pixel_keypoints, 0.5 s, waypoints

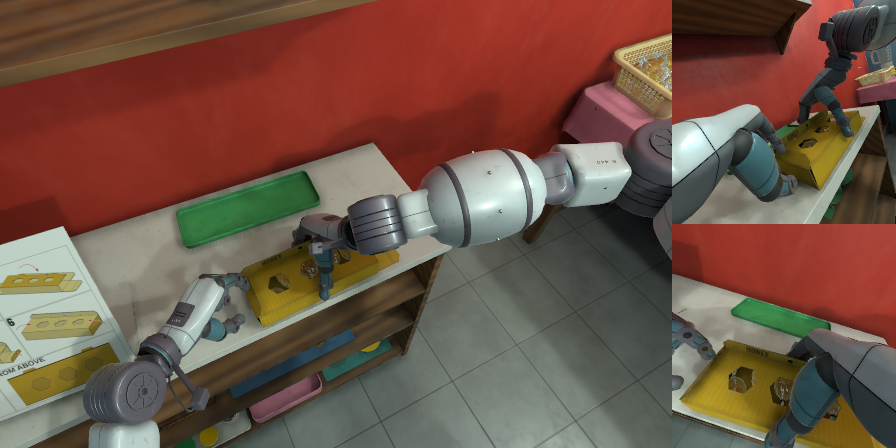R -55 87 855, -25 73 63, -39 -68 62, 97, tips 16 -13 151, 30 103 155, 7 106 154. L -183 149 786, 36 12 93, -11 99 -9, 25, tips 21 -26 153, 22 -88 155, 9 -54 93. Base. Camera 782, -1 -59 -81

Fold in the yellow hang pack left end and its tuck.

R486502508481592514464537502t498527503i500479498m500489498 L364622514403637511406598513t500500500i499493500m500500500 B500500500
